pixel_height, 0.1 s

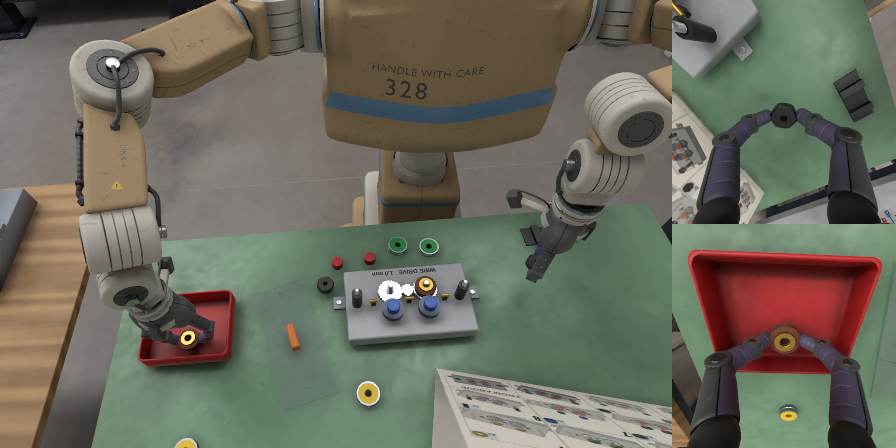R -288 707 255, 0 100 1, 100 0 6, 31, tips 0 -23 146, 0 24 146. L 308 643 353, 0 100 0, 50 0 86, 25, tips 0 21 146, 0 -21 147. Base. Camera 731, -4 82 56, 100 5 0

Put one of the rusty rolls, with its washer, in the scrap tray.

R187338020500500500485t500511497i500484495 L536261089500500500485t500484495i500524490 B500500500
